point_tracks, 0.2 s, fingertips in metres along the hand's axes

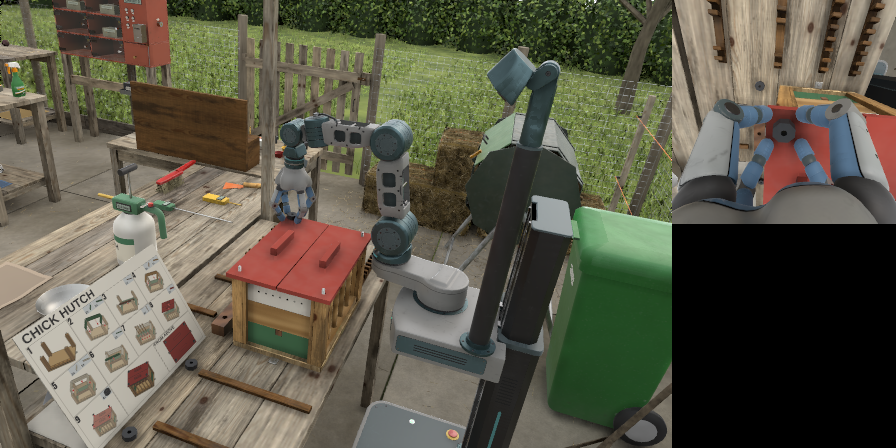R -135 -31 1564, -7 89 46, 51 43 -75, 49, tips 0 -34 157, 35 0 157, 0 34 157, -34 0 157. Base. Camera 950, 8 -89 -45
0: (292.8, 177.1, 1.509)
1: (286.5, 208.4, 1.590)
2: (296.5, 217.6, 1.538)
3 thumb: (0.000, -0.034, 0.157)
4 index: (0.035, 0.000, 0.157)
5 middle: (0.000, 0.034, 0.157)
6 ring: (-0.034, 0.000, 0.157)
base: (0.000, 0.000, 0.000)

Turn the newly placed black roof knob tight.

0: (292.8, 177.3, 1.509)
1: (286.2, 208.7, 1.589)
2: (296.7, 217.7, 1.538)
